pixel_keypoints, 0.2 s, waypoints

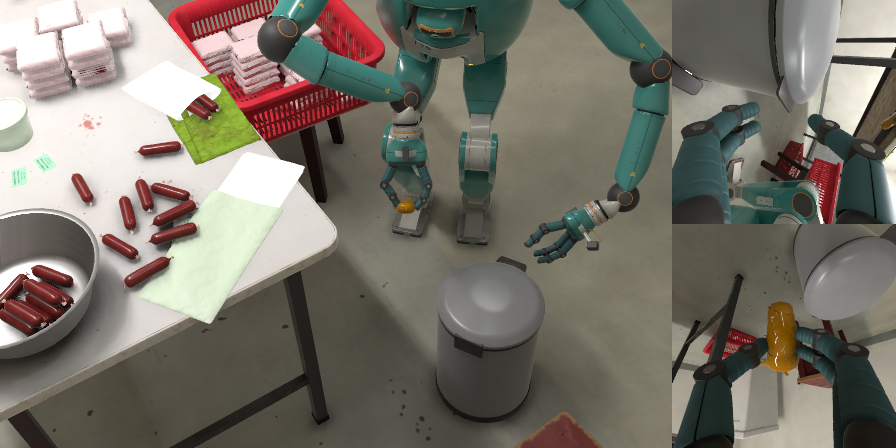R 162 -50 1739, 5 96 28, 99 -1 -14, 28, tips 0 -24 145, 12 19 146, -12 21 147. L 487 61 1872, -80 53 27, -54 -46 -70, 53, tips 0 36 145, 12 -34 146, -12 -34 146. Camera 1848, -8 -67 -74

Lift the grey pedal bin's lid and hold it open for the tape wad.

R577411522573487519587487521t500513496i500491497m500489496 L742503508693530505704552508t500500500i500500500m500500500
